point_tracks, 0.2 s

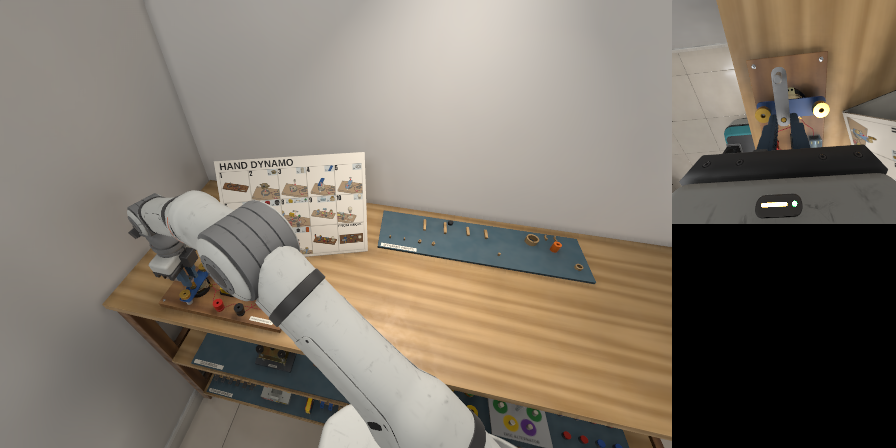R -375 139 778, 0 71 71, 24 -69 69, 17. Base. Camera 731, 0 -71 -71
0: (170.8, 246.7, 0.693)
1: (184.6, 283.0, 0.765)
2: (192.7, 271.3, 0.791)
base: (0.000, 0.000, 0.000)

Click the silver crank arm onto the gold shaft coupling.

0: (173.0, 250.0, 0.703)
1: (188.7, 283.1, 0.780)
2: (193.1, 276.8, 0.794)
